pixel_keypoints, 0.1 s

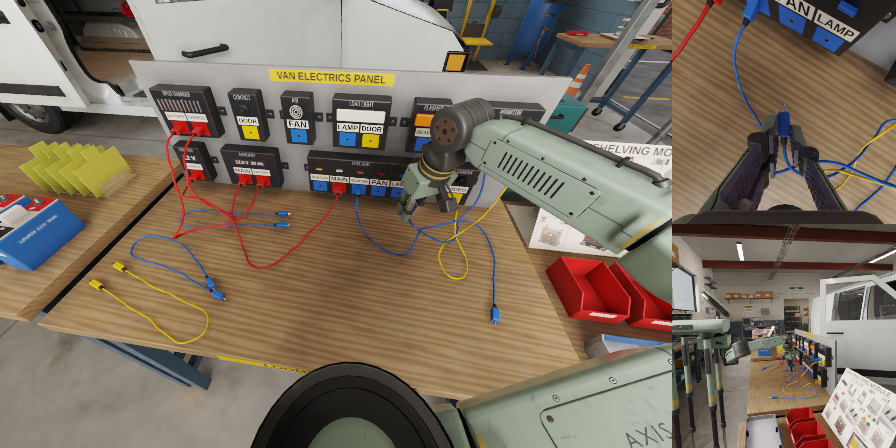R 173 -30 595, -9 50 86, 94 -24 24, 13. Base. Head 8 46. Camera 530, 0 -70 -72

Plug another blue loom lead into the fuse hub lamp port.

R580421565563469562571469550 B500500500
